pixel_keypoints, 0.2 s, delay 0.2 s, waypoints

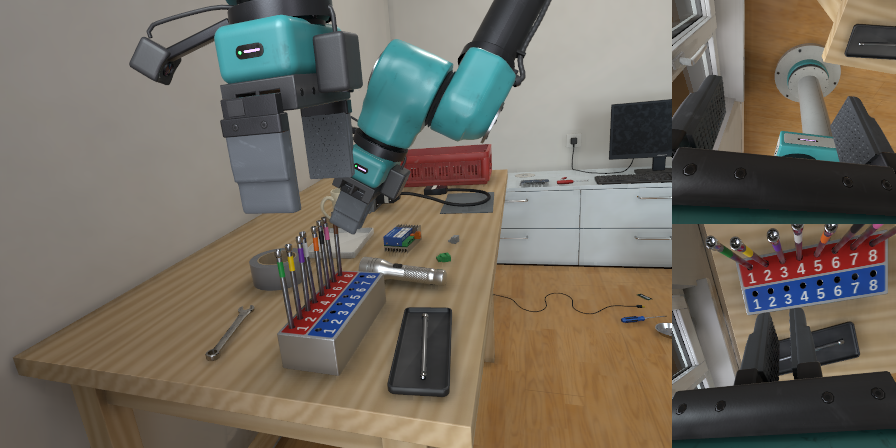R 17 -9 627, -35 83 44, 38 -31 87, 14. L -23 -35 342, 12 95 28, 36 -31 88, 94. Camera 369, -12 -95 -28

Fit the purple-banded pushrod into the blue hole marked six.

R540394510 L442165500
